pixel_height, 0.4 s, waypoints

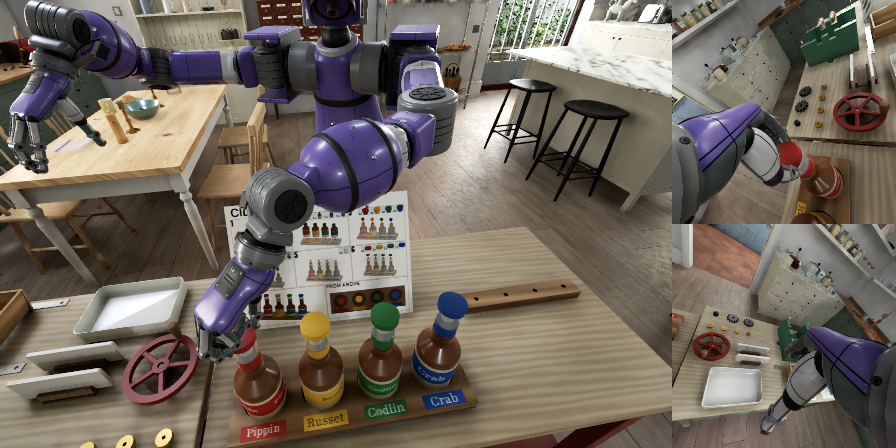R -518 233 537, 0 100 0, -36 0 -93, 96, tips 15 -12 123, 21 106 124, 4 106 125, -13 107 122. L -158 399 244, 1 100 -1, 69 0 73, 37, tips 17 -20 124, 24 -72 125, 6 -72 125, -10 -43 55. Base. Camera 643, -2 62 78, 100 4 0

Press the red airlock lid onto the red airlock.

R071152409t500500500 L238334243500500500509t500506500i500495500m499495500r500500501
